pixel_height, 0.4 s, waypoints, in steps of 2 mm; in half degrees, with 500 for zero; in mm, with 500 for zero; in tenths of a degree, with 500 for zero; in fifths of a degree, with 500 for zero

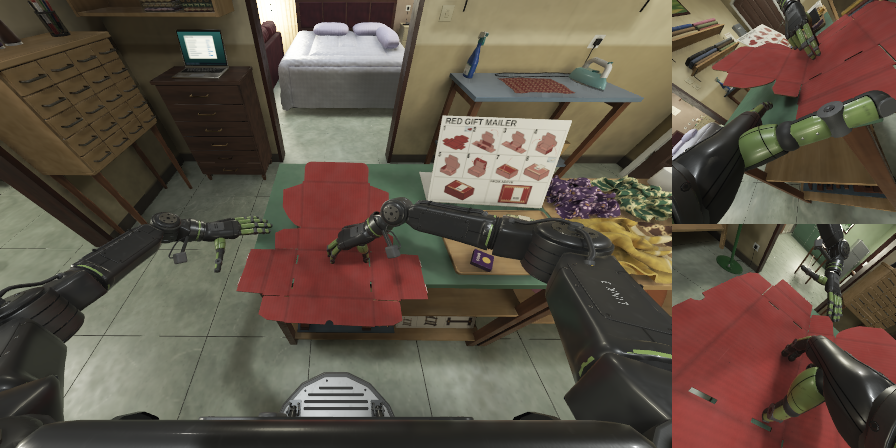R 41 582 368, -2 100 0, -100 -2 3, 85, tips 15 -4 125, 24 97 125, 6 97 126, -10 40 66, -21 39 59. L -300 607 431, 25 96 13, -88 28 -39, 96, tips 122 -1 31, 26 -143 97, 4 -154 102, -18 -145 97, -39 -125 83. Base. Head 0 49. Camera 1399, 0 75 66, 100 0 0

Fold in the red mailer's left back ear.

R348251409500488499481t500514501i500493501m500493500r500500497l501500497 L244245396t500501501i500500500m500500500l499500500 B500500500
